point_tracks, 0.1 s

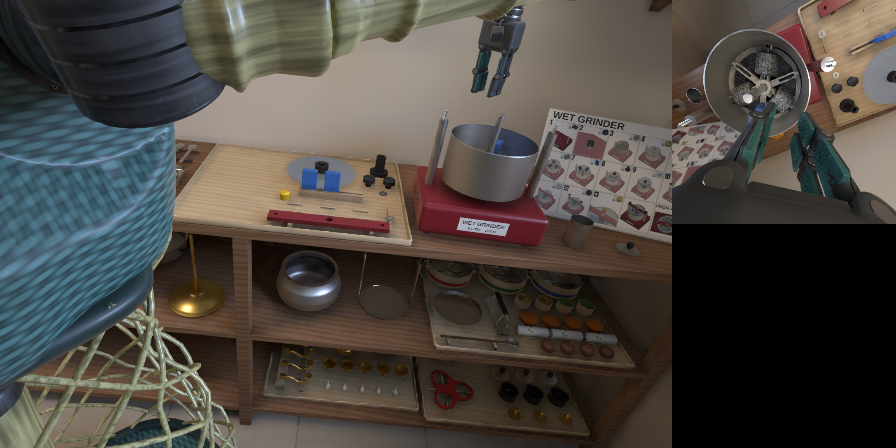R 366 -333 1022, -8 83 55, -72 -43 55, 30. Base. Camera 581, 10 -84 -54
0: (500.9, 31.5, 0.956)
1: (495.9, 87.8, 1.009)
2: (477.0, 82.6, 1.036)
base: (0.000, 0.000, 0.000)

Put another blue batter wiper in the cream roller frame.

0: (477.6, 29.7, 0.955)
1: (473.1, 86.5, 1.004)
2: (455.4, 80.7, 1.036)
base: (0.000, 0.000, -0.001)
